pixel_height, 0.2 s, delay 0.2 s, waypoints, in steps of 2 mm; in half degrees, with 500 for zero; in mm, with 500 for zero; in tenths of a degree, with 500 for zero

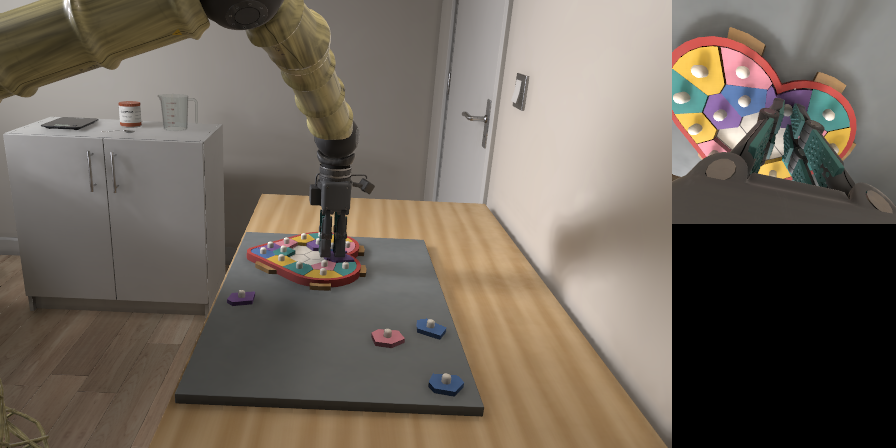R 12 454 1153, 0 100 0, 12 0 -99, 12. Base. Camera 1310, 1 33 94, 100 -4 0

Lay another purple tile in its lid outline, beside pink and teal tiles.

R331248426500500500510 B500500500
